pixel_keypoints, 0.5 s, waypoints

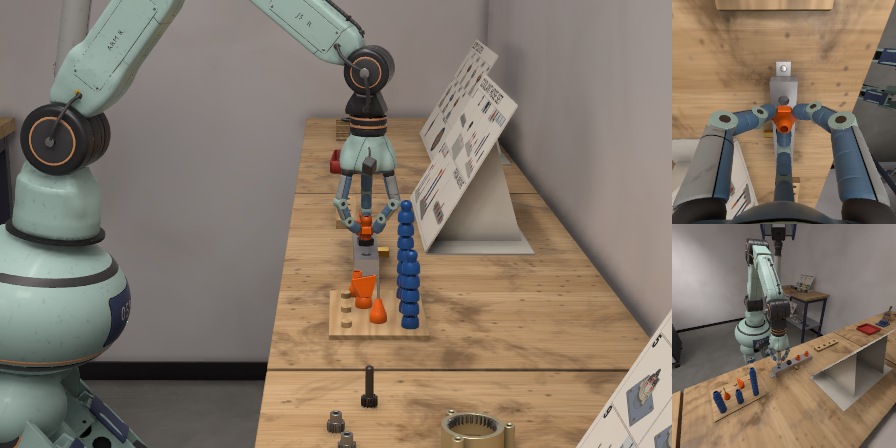R 50 -1 1832, -1 97 26, -86 -14 48, 24, tips 0 -19 146, 17 10 146, -18 10 146. Base. Camera 1410, 0 -97 -25

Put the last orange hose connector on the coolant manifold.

R531414503537523505522519501t500515493i480489488m521488489 B500500500
